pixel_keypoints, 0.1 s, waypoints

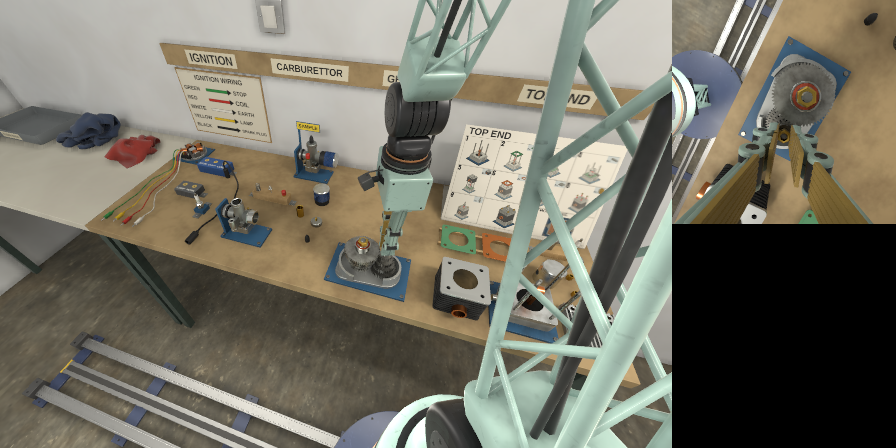R 128 50 710, -1 70 71, -4 -71 70, 16. Base. Camera 669, 0 -70 -71

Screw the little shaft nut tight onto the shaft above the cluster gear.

R557476502548532511551525493 B500500500
